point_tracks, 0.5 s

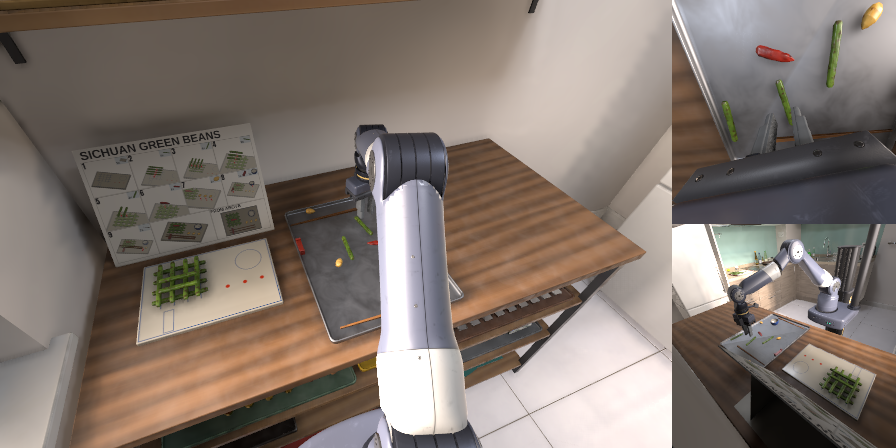R 84 -35 912, 0 72 69, -85 36 -37, 23. Base. Camera 674, 0 -72 -70
0: (367.4, 175.4, 0.829)
1: (370.8, 207.8, 0.920)
2: (358.3, 213.1, 0.904)
base: (0.000, 0.000, 0.000)

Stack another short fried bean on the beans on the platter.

0: (365.9, 182.8, 0.841)
1: (369.4, 213.9, 0.932)
2: (357.1, 219.3, 0.916)
